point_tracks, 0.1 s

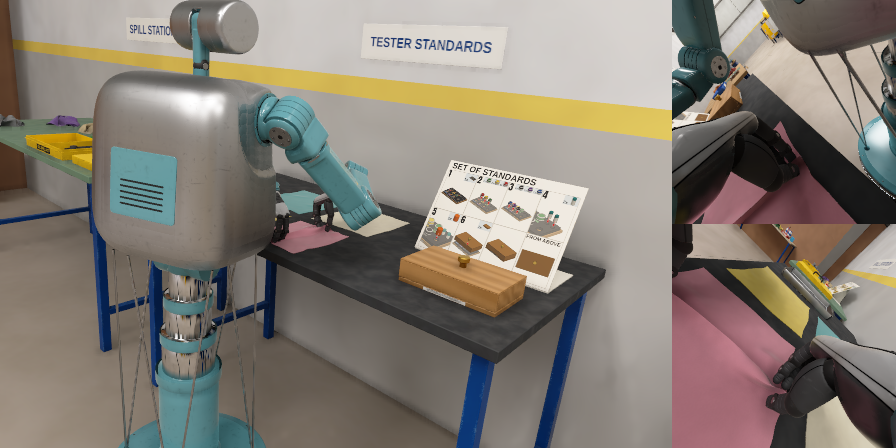R -44 6 1743, -8 95 30, -70 -27 66, 17, tips 15 26 125, 21 57 126, 4 59 125. L -180 43 1593, -6 96 29, -68 -25 69, 0, tips 17 -35 123, 22 -49 124, 4 -45 125. Base. Camera 548, 8 -95 -30
0: (324.3, 189.5, 1.706)
1: (325.5, 226.3, 1.730)
2: (317.8, 223.3, 1.755)
3: (0.015, 0.026, 0.125)
4: (0.021, 0.057, 0.126)
5: (0.004, 0.059, 0.125)
10: (276.4, 198.5, 1.558)
11: (273.2, 236.3, 1.599)
12: (277.2, 238.1, 1.586)
13: (0.017, -0.035, 0.123)
14: (0.022, -0.049, 0.124)
15: (0.004, -0.045, 0.125)
base: (0.000, 0.000, 0.000)

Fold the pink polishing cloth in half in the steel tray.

0: (324.1, 189.9, 1.707)
1: (324.5, 226.4, 1.734)
2: (318.3, 223.9, 1.754)
3: (0.015, 0.029, 0.124)
4: (0.021, 0.051, 0.126)
5: (0.004, 0.054, 0.125)
10: (276.5, 198.7, 1.559)
11: (273.2, 236.5, 1.600)
12: (277.3, 238.3, 1.586)
13: (0.018, -0.056, 0.115)
14: (0.019, -0.039, 0.118)
15: (0.005, -0.039, 0.121)
